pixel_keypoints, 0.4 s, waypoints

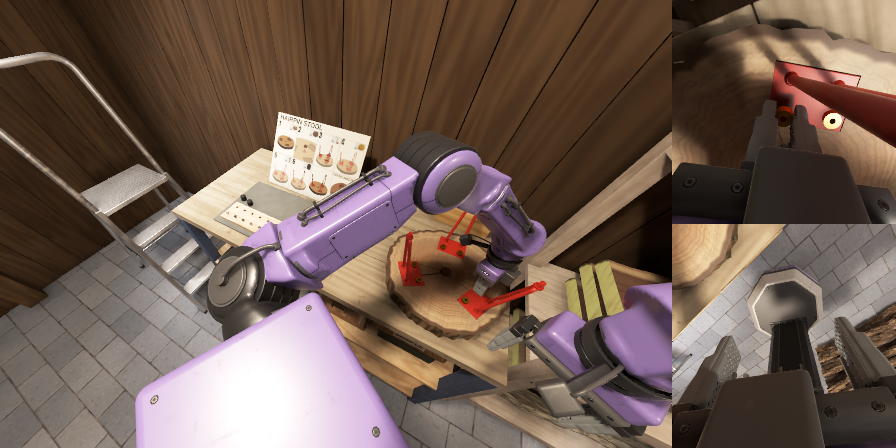R 283 220 324, 0 66 75, 53 64 -56, 94. L 410 179 628, 7 74 67, -86 39 -34, 16. Base. Head 58 49. Camera 665, 0 -66 -75

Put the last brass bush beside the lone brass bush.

R769700500 L660558518640599521644594512 B500500500
